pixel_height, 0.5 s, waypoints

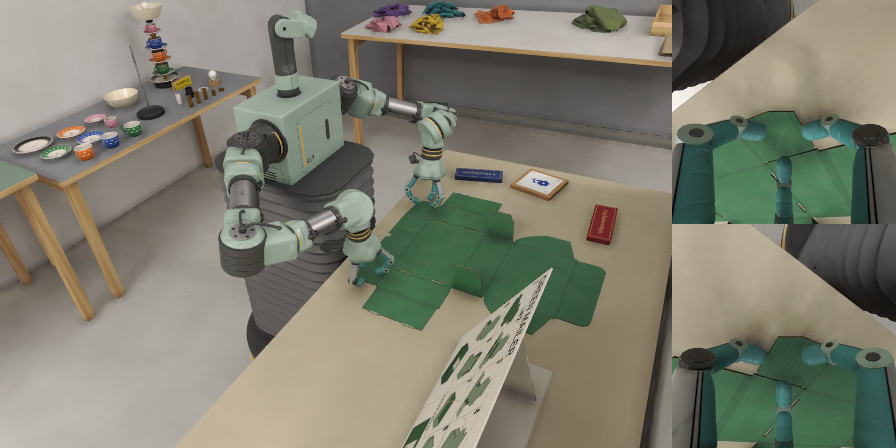R 8 866 990, 9 99 15, 53 -17 83, 43, tips 0 -29 132, 26 15 132, -26 15 132. L 206 866 1300, -10 98 -15, 53 18 83, 43, tips 0 30 133, 25 -14 133, -25 -14 133. Base. Camera 878, -5 58 82, 100 8 0

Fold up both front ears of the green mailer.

R368273005500500500501t500500500i500500500m500500500 L424206005500500500501t500500500i500500500m500500500 B500500500
